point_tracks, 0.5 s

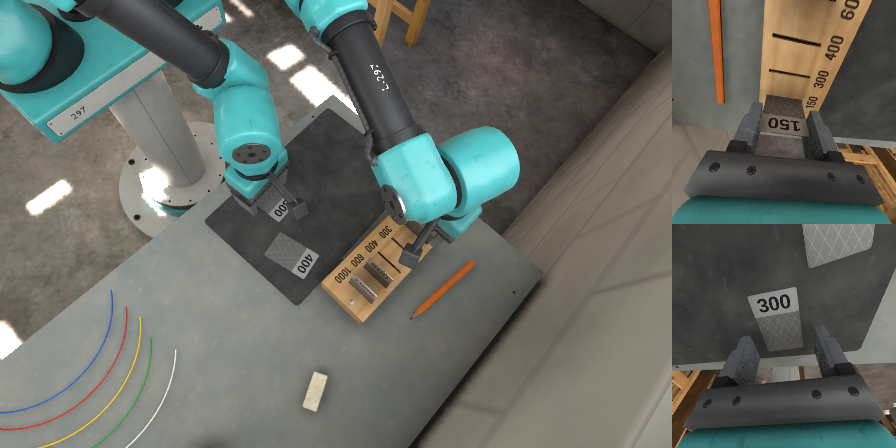R -131 -61 704, -7 34 94, -60 73 -32, 68. L 147 -2 644, -7 34 94, -71 -67 19, 50. Camera 680, 7 -35 -94
0: (253.2, 154.3, 0.592)
1: (277.5, 171.4, 0.718)
2: (244.8, 206.2, 0.690)
10: (450.8, 191.5, 0.532)
11: (409.0, 207.4, 0.651)
12: (441.6, 236.5, 0.638)

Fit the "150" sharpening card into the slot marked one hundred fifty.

10: (448.7, 194.0, 0.539)
11: (410.0, 211.3, 0.657)
12: (437.7, 236.0, 0.646)
